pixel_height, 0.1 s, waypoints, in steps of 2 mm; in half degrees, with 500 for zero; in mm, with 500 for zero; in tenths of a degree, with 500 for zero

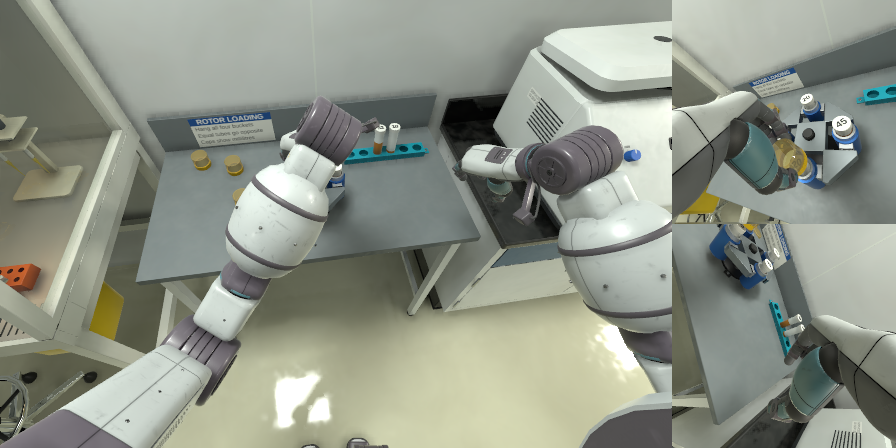R 327 533 471, 31 90 30, -69 0 72, 42, tips 21 16 153, 21 100 155, 8 55 93. L -69 537 498, 0 100 2, 63 1 -78, 42, tips 21 -25 153, 34 -88 155, 9 -88 155. Base. Camera 1499, 0 83 56, 100 0 0

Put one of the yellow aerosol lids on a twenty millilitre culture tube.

R478185483500499500501t500500500i500500500m500500500 L306183469500500500486t501486497i499508498m500507498 B500500500
